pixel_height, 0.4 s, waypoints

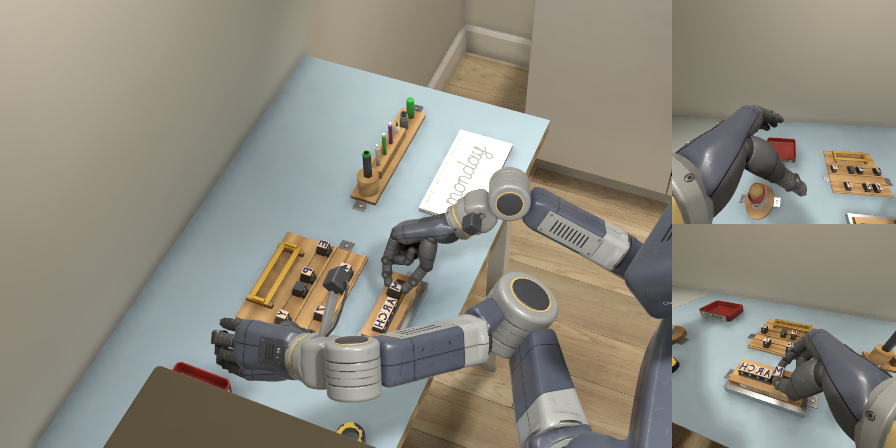R 8 1475 1101, -37 81 -47, -89 -16 43, 6, tips 15 32 124, 16 60 126, 6 45 62, -10 43 56, -22 42 51. L -173 1254 861, -6 77 64, 99 13 -6, 96, tips 15 12 123, 21 -106 124, 4 -106 125, -13 -107 122, -28 -104 102. Camera 1545, -5 77 64, 100 6 0

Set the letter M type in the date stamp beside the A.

R398286060500500498494t501511497i501490497m500500500r500500500l500500500 L266330291500500500500
